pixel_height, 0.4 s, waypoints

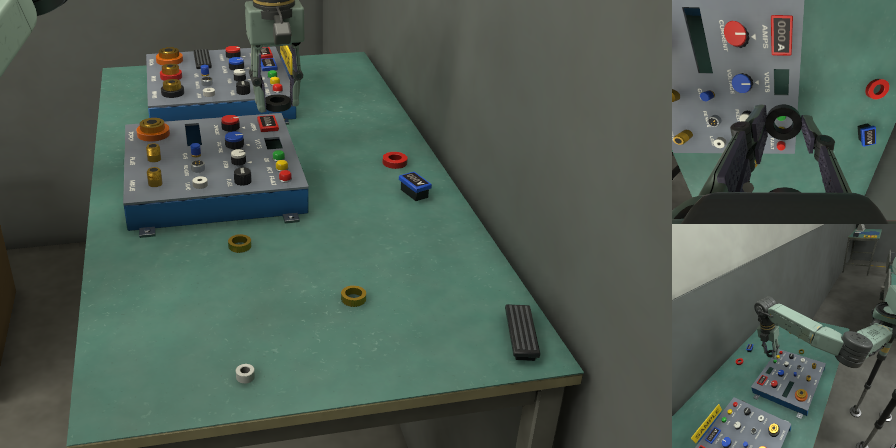R -89 513 1231, 1 100 0, 98 -1 21, 42. Base. Camera 664, 0 52 85, 100 -1 0

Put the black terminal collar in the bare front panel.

R186123138499500501494 B500500500
